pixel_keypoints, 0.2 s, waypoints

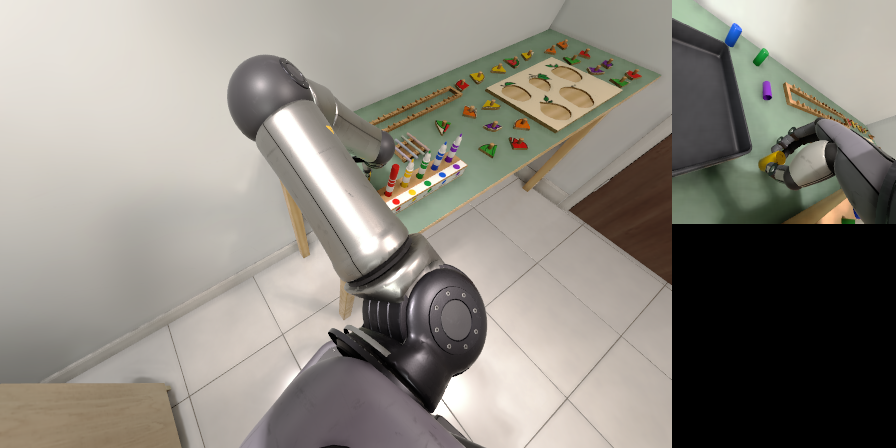R 90 -147 733, 0 53 85, 17 -84 52, 11, tips 13 26 104, 20 50 105, 6 51 105, -8 34 49. Base. Head -48 58. Camera 581, 0 -52 -85

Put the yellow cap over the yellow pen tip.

R536361472531418480532411473t501511497i499494498m499496499r500500499 B500500500 E500500
